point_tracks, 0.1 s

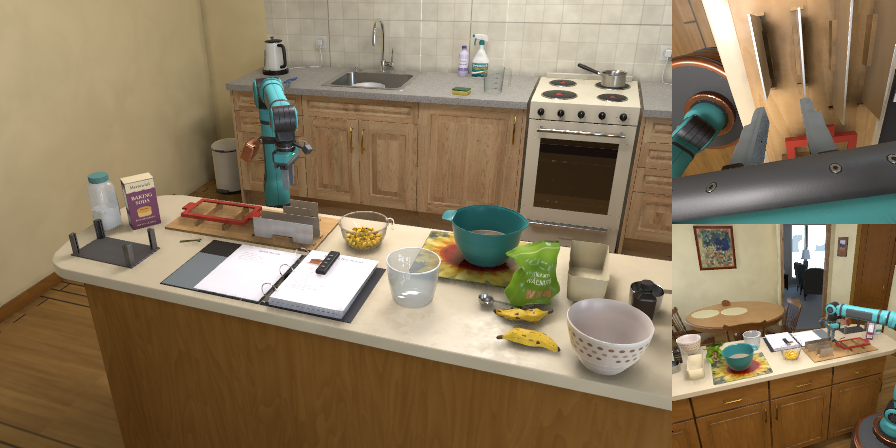R -158 -136 2103, 4 90 44, -28 43 -86, 34. Base. Camera 1851, -4 -90 -44
0: (285.1, 148.5, 2.050)
1: (290.5, 179.6, 2.126)
2: (285.0, 185.6, 2.080)
base: (0.000, 0.000, 0.000)

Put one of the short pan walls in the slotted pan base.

0: (299.2, 154.9, 2.068)
1: (304.8, 185.4, 2.144)
2: (298.0, 191.6, 2.097)
